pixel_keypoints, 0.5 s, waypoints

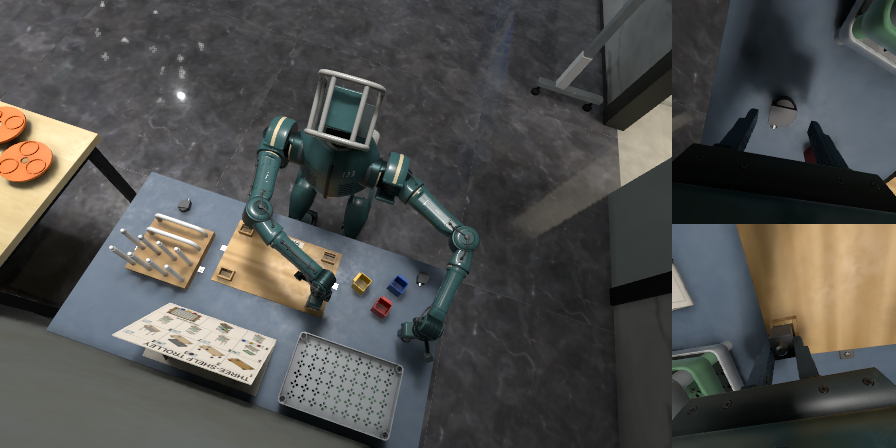R -81 282 1251, -21 49 85, 28 -80 53, 27. L 270 403 1237, -10 41 91, -99 -13 -6, 70. Base. Camera 1949, 10 -41 -91

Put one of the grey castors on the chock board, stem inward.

R484597508477616513479609501 L584657501
